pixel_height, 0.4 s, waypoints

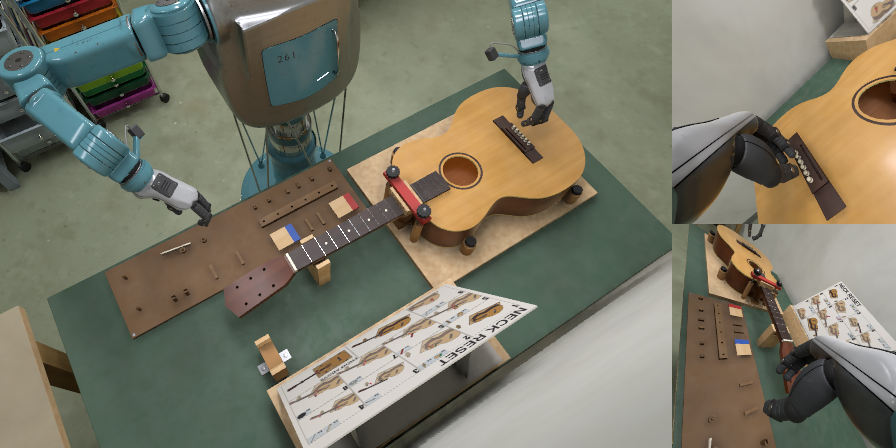R -299 885 466, 0 100 0, 95 0 -32, 41, tips 15 19 125, 24 74 126, 6 74 125. L 453 913 743, 0 100 -1, -52 0 85, 8, tips 15 -35 125, 24 -58 125, 6 -59 125. Base. Camera 1089, 0 89 45, 100 0 0

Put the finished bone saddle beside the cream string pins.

R189213204500500500500t500500500m500500499 L523116176500500500500t500500500i500501500m500499500 B499443499
